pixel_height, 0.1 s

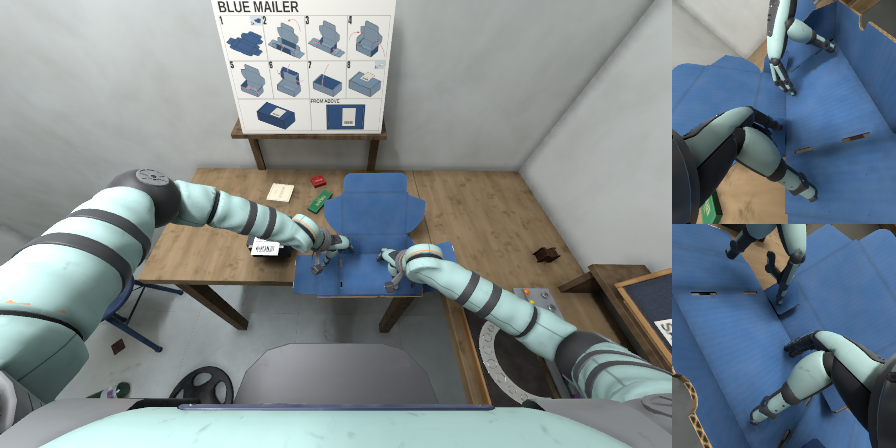R 150 642 300, 4 99 -10, -34 11 93, 81, tips 13 -11 103, 18 89 104, 4 90 105. L 10 632 344, 0 100 0, -88 0 -48, 60, tips 12 11 103, 13 -87 104, 6 -37 63. Base. Head 0 52. Camera 662, 0 80 59, 100 0 0

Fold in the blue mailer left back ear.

R386272013496500499500t500500500i500500500m501510498 L335257037500500500501t500500500i500497499m500501500 B500500500
